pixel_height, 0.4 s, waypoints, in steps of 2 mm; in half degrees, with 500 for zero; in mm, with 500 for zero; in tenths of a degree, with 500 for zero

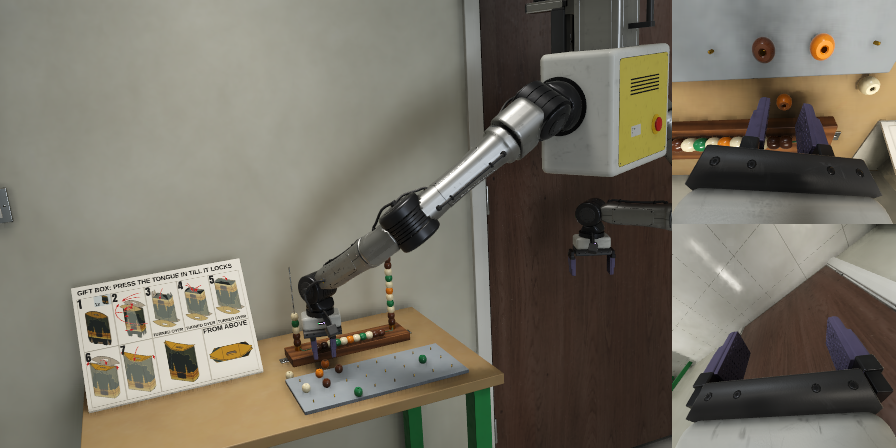R 692 653 1823, 0 100 0, -99 0 14, 94. L -93 700 1518, 0 100 0, -99 0 -11, 34. Base. Camera 1503, -2 24 97, 100 9 0

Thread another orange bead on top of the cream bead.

R590268425 L324360388500500500482 B500500500
